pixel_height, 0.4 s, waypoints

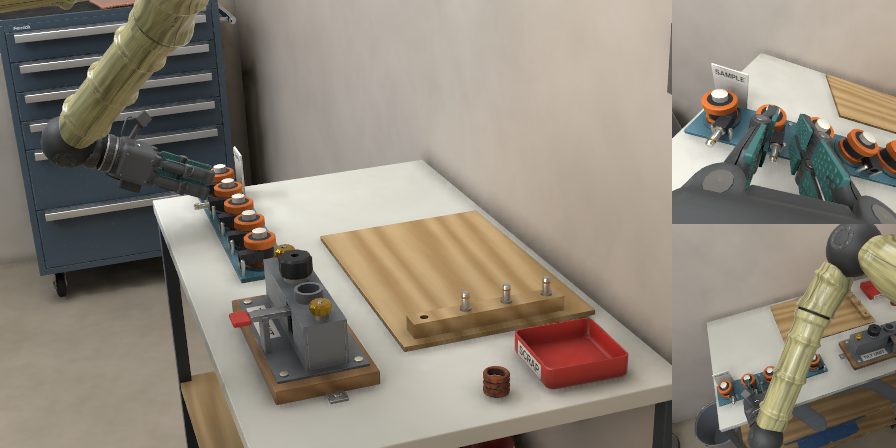R -272 606 1727, 86 43 26, 29 0 -96, 26. Camera 686, -2 38 93, 100 6 0

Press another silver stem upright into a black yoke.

R220161122472491509504
